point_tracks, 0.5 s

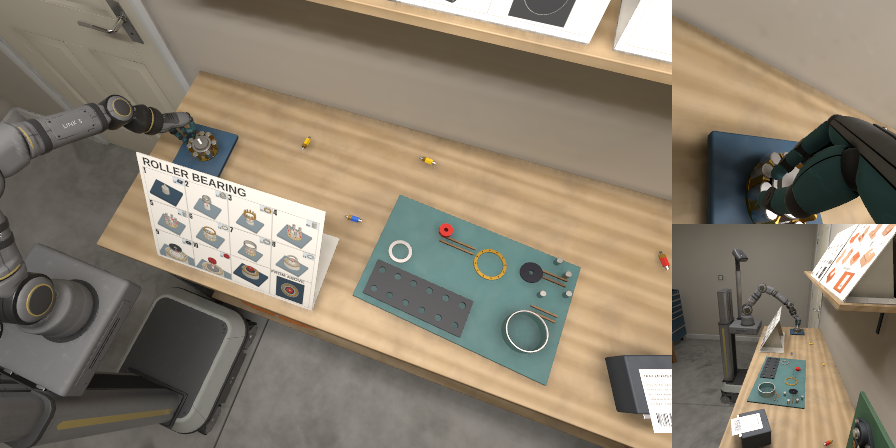R -394 -237 1116, 5 36 93, 89 -45 12, 7, tips 12 24 106, 13 51 106, 5 38 54. Base. Camera 1871, -5 -36 -93
0: (168.9, 106.7, 1.004)
1: (183.2, 136.7, 1.114)
2: (192.6, 132.4, 1.118)
3: (0.012, 0.024, 0.106)
4: (0.013, 0.051, 0.106)
5: (0.005, 0.038, 0.054)
base: (0.000, 0.000, 0.000)

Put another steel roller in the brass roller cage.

0: (176.6, 93.1, 0.904)
1: (189.6, 127.0, 1.015)
2: (203.5, 123.6, 1.016)
3: (0.013, 0.020, 0.105)
4: (0.013, 0.058, 0.106)
5: (0.005, 0.036, 0.058)
